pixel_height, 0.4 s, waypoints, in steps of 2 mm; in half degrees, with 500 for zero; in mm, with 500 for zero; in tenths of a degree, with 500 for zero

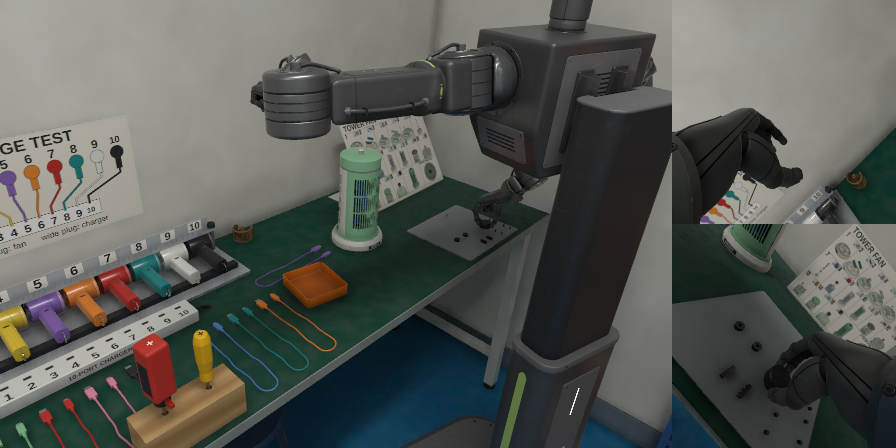R 469 739 1388, 0 100 0, -83 0 55, 26, tips 12 20 104, 20 59 105, 4 59 105, -8 35 48, -18 34 44. L -143 352 1157, -24 91 34, 51 42 -75, 23, tips 13 -15 104, 13 -64 105, 6 -37 62, -8 -33 55, -18 -33 50. Base. Camera 1582, 1 48 88, 100 -2 0

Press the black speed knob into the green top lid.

R478191472500500500485t502523493i498486496m500488496r500500500l500501499 L268114615500500500501t500500500i500500500m500500500r500500500l500500499 B500500500
